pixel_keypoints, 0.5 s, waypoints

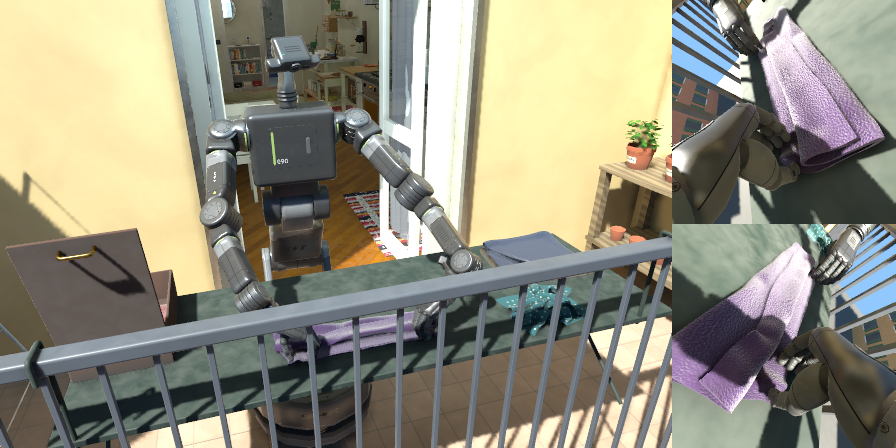R -97 354 1287, 7 94 33, 97 -14 19, 35, tips 15 21 124, 21 71 125, 4 72 125, -12 70 122, -27 72 109. L 266 305 1356, 6 94 33, 96 -15 25, 32, tips 15 -22 125, 21 -70 125, 4 -69 125, -13 -70 122, -28 -71 109. Base. Camera 1623, -4 -91 -42

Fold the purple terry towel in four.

R462636502459696503472691501t500508500i500490500m500492500r500490500l500490500 L590603500595658499584661502t501490500i500507500m500509500r500510500l500510500 B500500500
